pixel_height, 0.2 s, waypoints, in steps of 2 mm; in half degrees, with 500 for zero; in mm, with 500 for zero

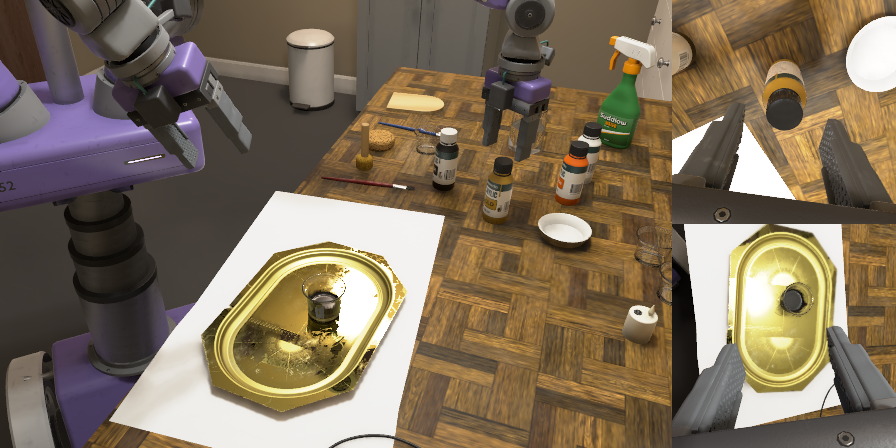R -144 332 641, 40 88 25, 91 -37 -17, 64. L 283 471 913, 0 100 0, 60 0 -80, 58. Camera 1361, 0 57 82, 100 0 0

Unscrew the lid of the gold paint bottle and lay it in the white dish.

R214145514 L504155435500500500500
